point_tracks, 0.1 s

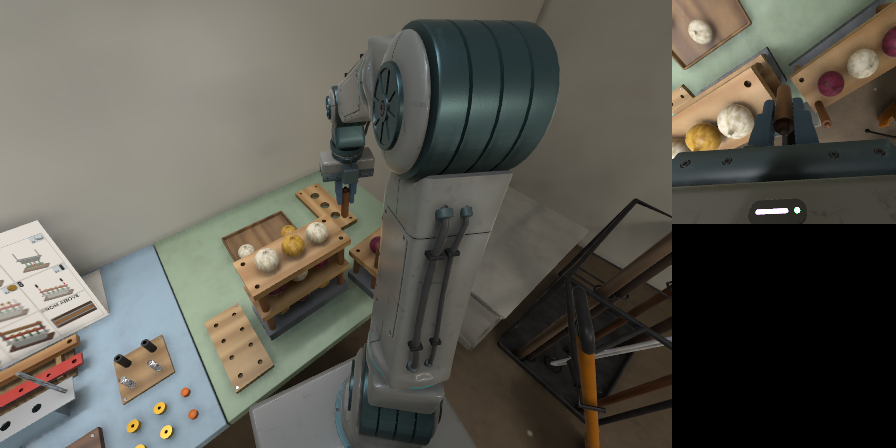R 22 -62 686, 0 68 73, 98 -14 14, 18. Base. Camera 771, 0 -68 -73
0: (345.8, 153.9, 0.599)
1: (336.5, 198.1, 0.683)
2: (351.9, 196.0, 0.689)
base: (0.000, 0.000, 0.000)

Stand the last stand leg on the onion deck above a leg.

0: (359.1, 175.2, 0.622)
1: (350.5, 215.0, 0.708)
2: (361.8, 213.4, 0.712)
